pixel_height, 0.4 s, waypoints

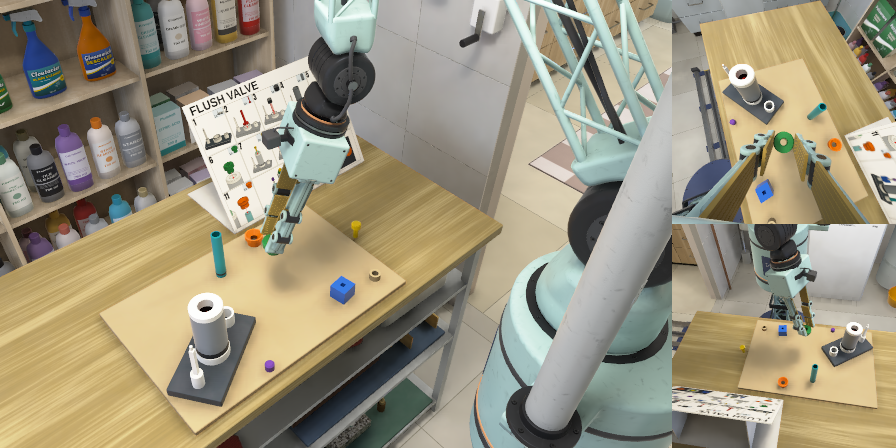R -89 758 813, -33 94 -8, -26 -1 96, 38. Camera 946, 2 67 74, 100 -3 0

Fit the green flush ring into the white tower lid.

R222262222499511501462
